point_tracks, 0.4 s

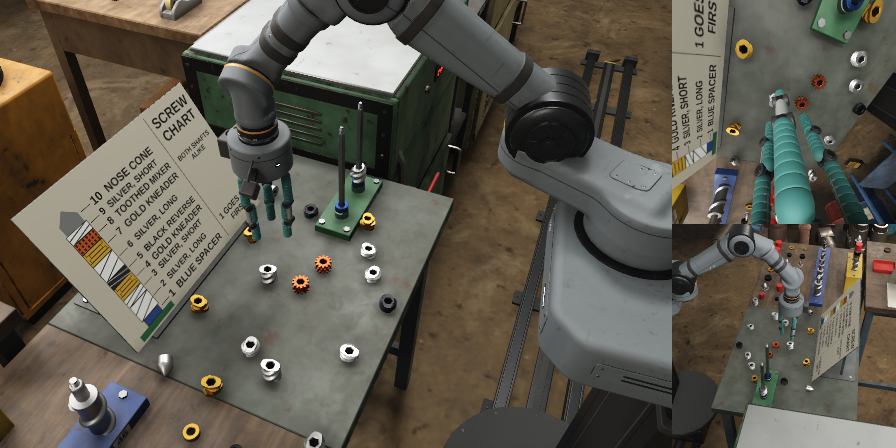R -116 2 1017, 2 72 70, 80 -43 41, 47. Base. Camera 841, -1 -71 -70
0: (263.1, 172.1, 0.934)
1: (254.3, 232.1, 1.004)
2: (286.1, 216.1, 1.031)
base: (0.000, 0.000, 0.000)

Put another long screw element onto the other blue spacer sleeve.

0: (256.6, 208.2, 0.962)
1: (246.5, 261.8, 1.036)
2: (280.5, 249.5, 1.056)
